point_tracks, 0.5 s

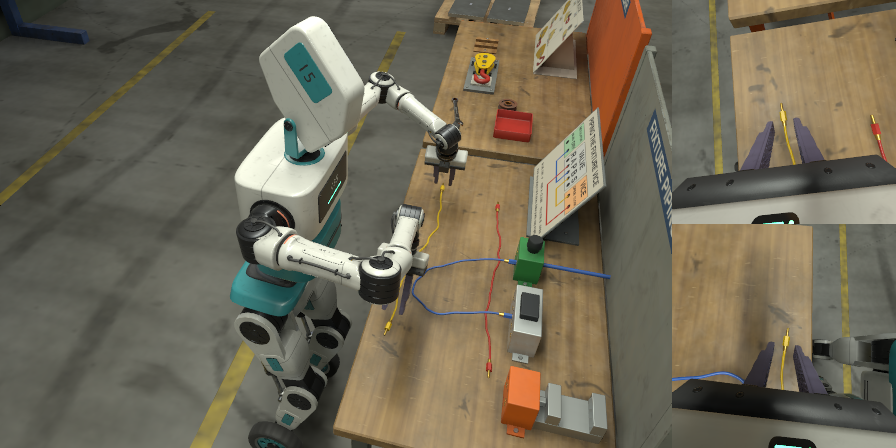R 155 222 1552, -12 92 36, -93 -24 28, 36. L 366 -149 1962, 11 44 89, 96 17 -21, 36. Base. Camera 1270, -1 -74 -67
0: (400.0, 265.6, 1.508)
1: (402.7, 308.6, 1.544)
2: (382.7, 302.8, 1.560)
10: (444.6, 160.4, 1.854)
11: (450.9, 180.5, 1.956)
12: (434.4, 177.9, 1.967)
base: (0.000, 0.000, 0.000)

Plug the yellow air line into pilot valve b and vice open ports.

0: (399.1, 266.3, 1.513)
1: (401.4, 309.2, 1.548)
2: (381.6, 303.1, 1.564)
10: (444.5, 161.1, 1.859)
11: (450.6, 181.0, 1.961)
12: (434.1, 178.5, 1.972)
